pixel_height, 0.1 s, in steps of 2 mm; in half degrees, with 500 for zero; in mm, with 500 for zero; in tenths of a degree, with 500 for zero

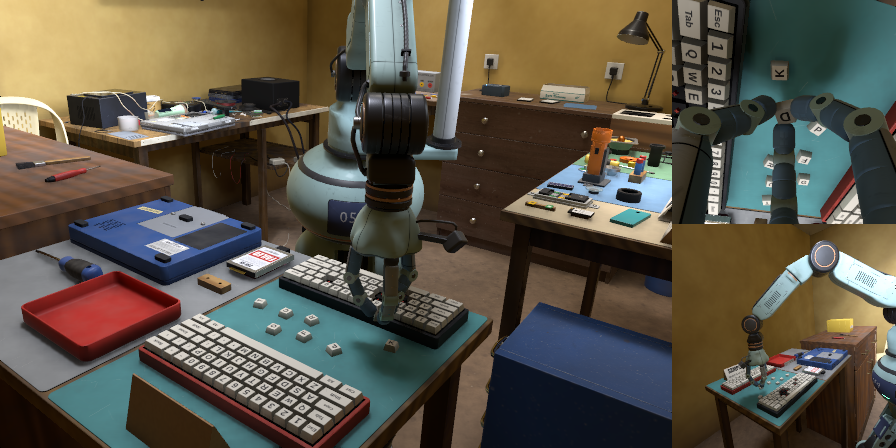R 72 374 671, 0 100 0, -80 0 -60, 13, tips 0 -15 147, 13 7 146, -12 7 147. Base. Camera 1257, 1 35 94, 100 -3 0

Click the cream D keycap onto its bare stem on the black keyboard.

R389297441501455500487t500503498i495498498m505498498 B500500500
